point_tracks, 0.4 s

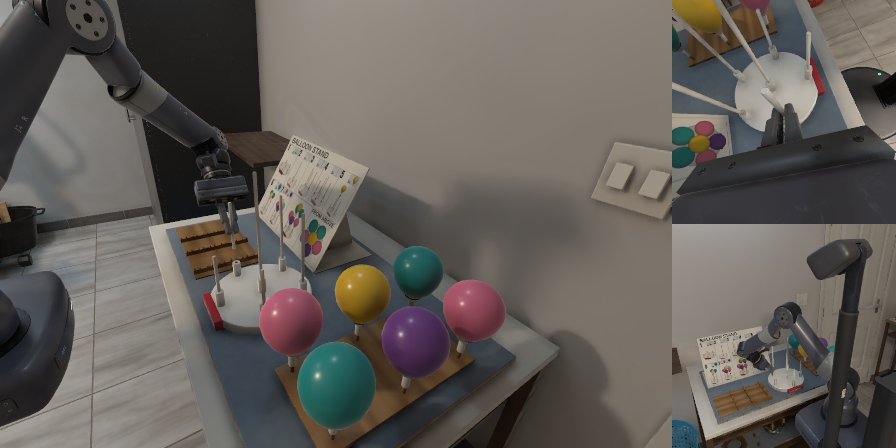R -241 11 739, 31 93 -20, -86 19 -48, 6. Base. Camera 1340, 5 -89 -45
0: (218.2, 180.8, 0.763)
1: (236.3, 226.6, 0.745)
2: (225.1, 228.7, 0.733)
base: (0.000, 0.000, 0.000)

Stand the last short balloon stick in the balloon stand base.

0: (219.2, 186.9, 0.759)
1: (236.3, 233.1, 0.738)
2: (227.4, 234.9, 0.728)
base: (0.000, 0.000, 0.001)
